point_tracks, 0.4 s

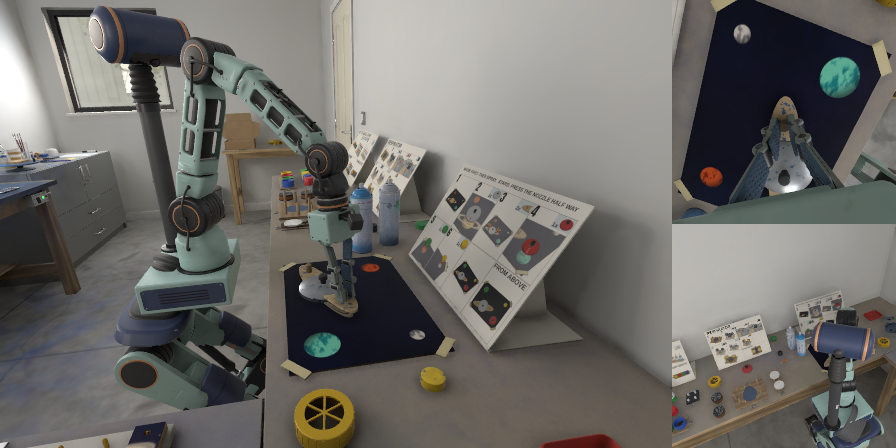R 18 142 737, 13 96 25, -71 27 -65, 14. Base. Camera 1256, -3 -94 -34
0: (336.4, 236.1, 0.706)
1: (348.8, 285.7, 0.748)
2: (337.8, 291.9, 0.725)
base: (0.000, 0.000, 0.000)

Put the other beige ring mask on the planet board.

0: (335.4, 239.6, 0.709)
1: (346.8, 289.4, 0.749)
2: (338.0, 294.5, 0.731)
